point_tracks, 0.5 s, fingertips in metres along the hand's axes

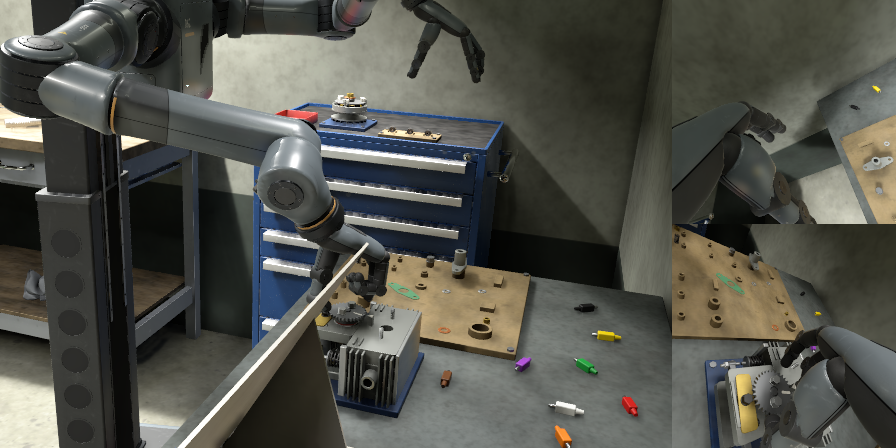R 19 110 1008, -4 95 32, 87 -12 47, 38, tips 17 9 115, 27 83 116, 6 43 74, -13 40 67. L 204 -283 1373, -4 95 32, -99 -7 7, 96, tips 17 13 122, 29 -106 123, 6 -107 125, -18 -107 121. Base. Camera 522, 4 -95 -32
0: (353.2, 220.0, 0.970)
1: (330.3, 306.0, 0.994)
2: (366.5, 298.9, 1.022)
3 thumb: (0.017, 0.009, 0.115)
4 index: (0.027, 0.083, 0.116)
5 middle: (0.006, 0.043, 0.074)
6 ring: (-0.013, 0.040, 0.067)
10: (449.5, 5.9, 1.335)
11: (412.5, 70.7, 1.377)
12: (474.6, 74.2, 1.369)
13 thumb: (0.017, 0.013, 0.122)
14 index: (0.029, -0.106, 0.123)
15 middle: (0.006, -0.107, 0.125)
16 ring: (-0.018, -0.107, 0.121)
base: (0.000, 0.000, 0.000)

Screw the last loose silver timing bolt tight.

0: (352.9, 231.6, 0.974)
1: (332.1, 316.5, 1.000)
2: (364.4, 310.0, 1.025)
3 thumb: (0.017, 0.014, 0.115)
4 index: (0.026, 0.078, 0.116)
5 middle: (0.006, 0.043, 0.073)
6 ring: (-0.013, 0.040, 0.066)
10: (449.6, 6.0, 1.335)
11: (412.6, 70.8, 1.377)
12: (474.7, 74.3, 1.369)
